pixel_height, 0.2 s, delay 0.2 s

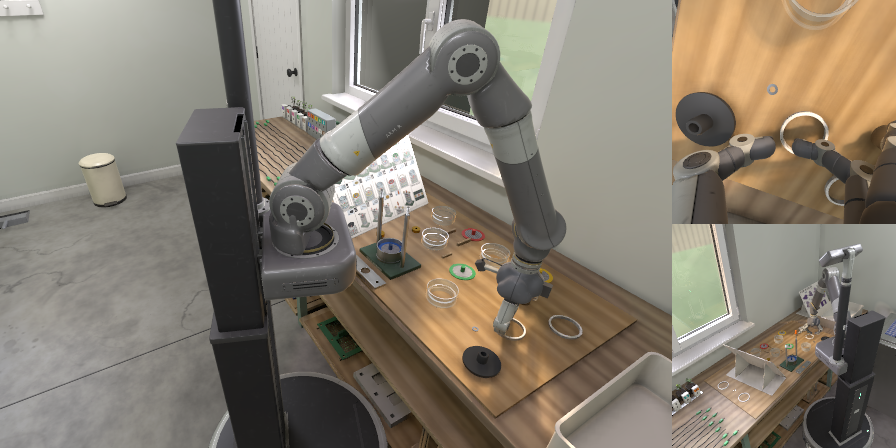R 416 724 697, -1 100 0, 61 0 79, 19, tips 0 -22 158, 30 125 157, 0 20 160, -30 125 157. Base. Camera 780, 0 53 85, 100 0 0

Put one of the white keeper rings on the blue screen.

R508326047500500499499t500500501i500499500m500500500r500500500 B500500500
